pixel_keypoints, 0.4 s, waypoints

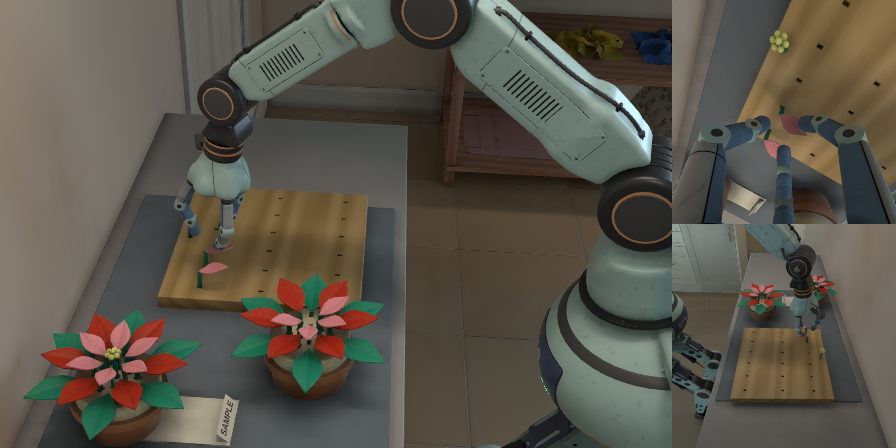R -198 11 1458, -18 79 58, 98 19 5, 37, tips 0 -26 147, 23 13 147, -23 13 147. Base. Camera 976, 2 -81 -59

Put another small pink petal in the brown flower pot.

R383438512357523511394533512t500500500i499500499m500500501 B500500500
